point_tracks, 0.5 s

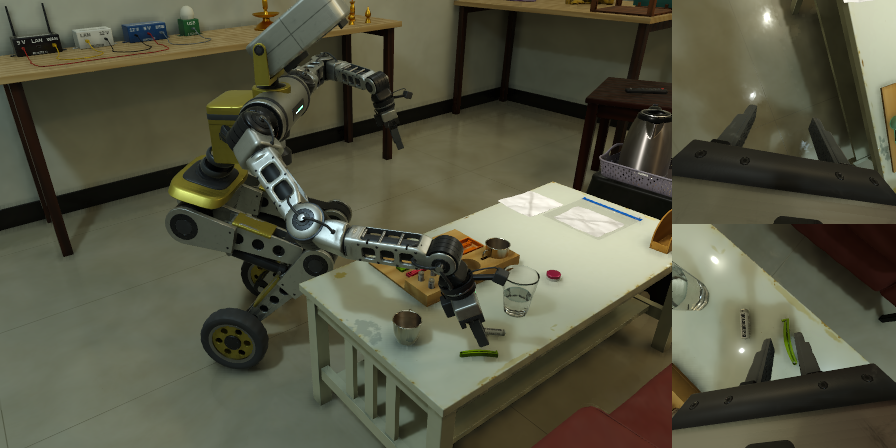R 296 226 1102, 44 80 41, -3 47 -88, 30. L 207 -272 1789, 37 85 38, 4 39 -92, 74. Base. Camera 780, -3 -88 -47
0: (459.5, 289.4, 1.053)
1: (476.9, 325.4, 1.124)
2: (481.9, 341.2, 1.080)
10: (385.1, 107.8, 1.743)
11: (399.1, 145.0, 1.746)
12: (395.1, 137.8, 1.832)
base: (0.000, 0.000, 0.000)

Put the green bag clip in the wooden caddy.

0: (458.6, 302.0, 1.066)
1: (476.0, 337.0, 1.137)
2: (480.7, 353.1, 1.093)
